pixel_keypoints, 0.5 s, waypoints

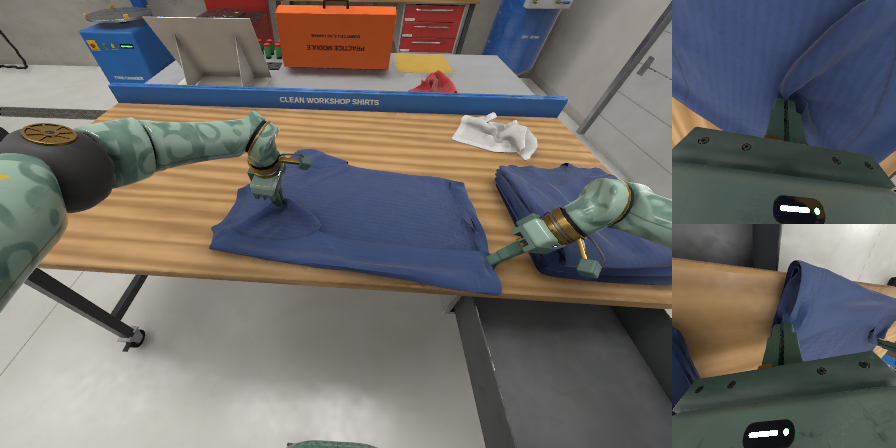R 345 76 580, -53 53 66, -81 -10 -58, 3. L -150 -64 695, 2 50 87, -18 85 -49, 3. Base. Head 3 49. Camera 1332, 0 -66 -75

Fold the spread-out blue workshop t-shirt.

R723512512664553509658551496 L434413520442471505446452521 B500500500
